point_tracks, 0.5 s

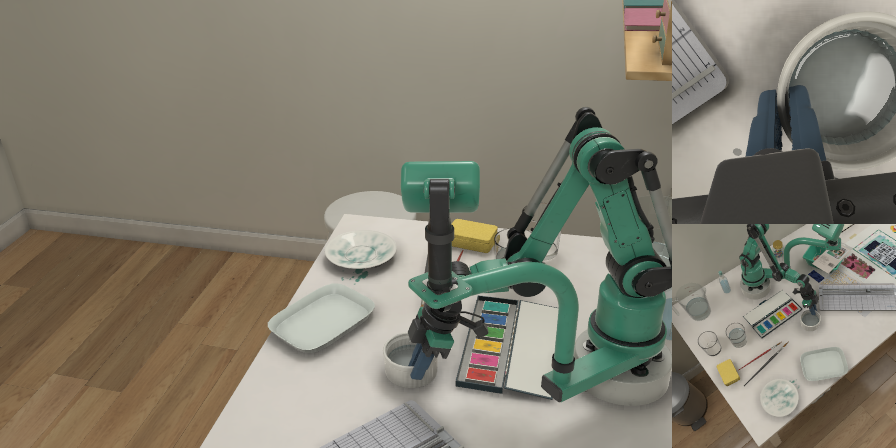R 128 228 1143, -27 83 49, -17 -55 82, 7. Camera 819, -8 -86 -50
0: (442.2, 309.0, 1.084)
1: (418.2, 373.3, 1.132)
2: (413.8, 361.4, 1.154)

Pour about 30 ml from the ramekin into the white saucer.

0: (441.6, 304.3, 1.080)
1: (417.0, 367.5, 1.131)
2: (413.7, 358.6, 1.148)
